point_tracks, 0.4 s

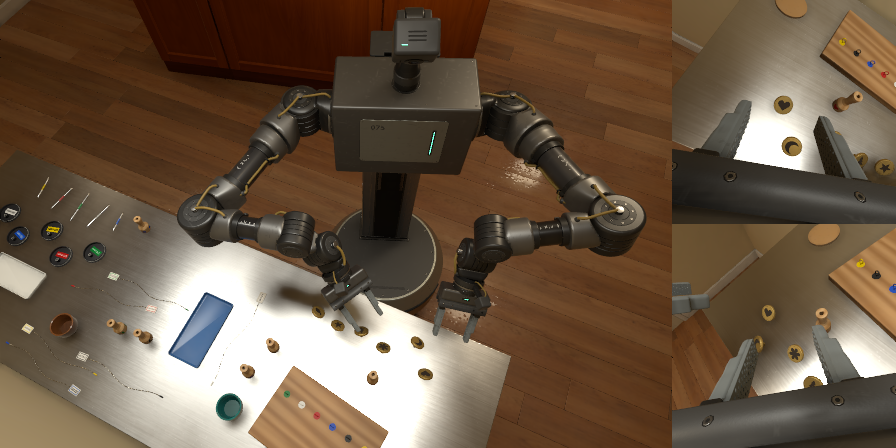R 75 227 1091, 52 81 25, -81 56 -13, 56. L 279 264 1096, -20 93 32, -98 -22 2, 64. Base. Camera 1275, -4 -47 -88
0: (340.1, 278.2, 1.061)
1: (378.7, 307.9, 1.096)
2: (353.3, 326.5, 1.086)
10: (464.8, 288.5, 1.058)
11: (433.1, 328.3, 1.097)
12: (467.3, 336.1, 1.095)
base: (0.000, 0.000, 0.000)

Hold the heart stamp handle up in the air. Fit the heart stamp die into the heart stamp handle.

0: (340.4, 310.7, 1.105)
1: (376.1, 340.2, 1.139)
2: (351.6, 358.2, 1.123)
10: (442.8, 306.3, 1.102)
11: (417.2, 345.9, 1.143)
12: (450.9, 351.7, 1.135)
